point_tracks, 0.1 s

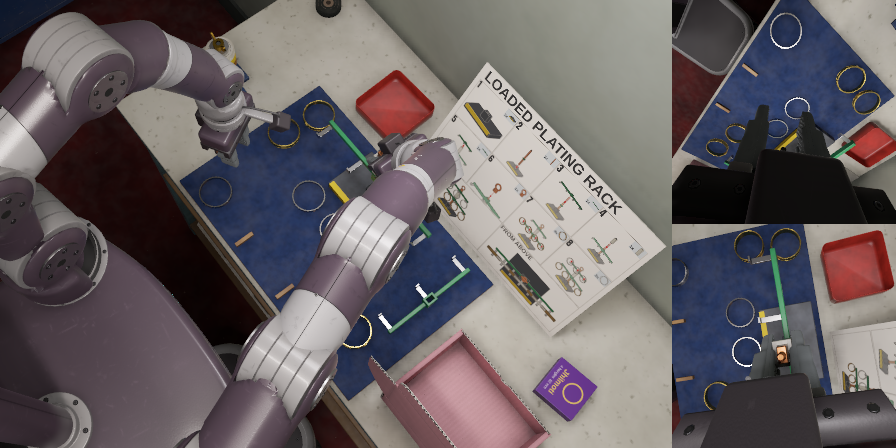R 77 -110 1300, -31 -10 94, 79 -58 20, 16. L -167 -124 1250, 0 34 94, 39 -87 31, 32. Base. Camera 1387, 1 -34 -94
0: (407.8, 161.2, 1.186)
1: (371.4, 165.4, 1.296)
2: (387.8, 153.5, 1.303)
10: (224.2, 113.6, 1.137)
11: (240.9, 135.0, 1.258)
12: (227.5, 161.0, 1.242)
base: (0.000, 0.000, 0.000)

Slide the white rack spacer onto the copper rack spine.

0: (406.9, 162.9, 1.193)
1: (374.7, 164.2, 1.305)
2: (383.8, 157.5, 1.309)
10: (224.3, 113.6, 1.137)
11: (241.0, 135.0, 1.258)
12: (227.6, 161.0, 1.242)
